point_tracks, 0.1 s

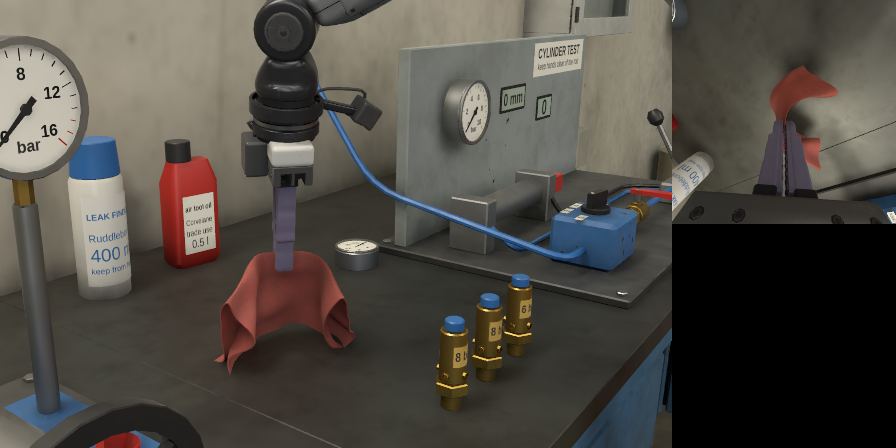R -55 33 787, -5 88 46, 24 46 -85, 2. Camera 361, 0 -96 -28
0: (284.3, 147.7, 0.731)
1: (280.0, 249.9, 0.796)
2: (283.9, 260.5, 0.777)

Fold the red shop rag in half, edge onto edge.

0: (286.5, 155.9, 0.724)
1: (284.2, 263.8, 0.780)
2: (288.6, 273.8, 0.759)
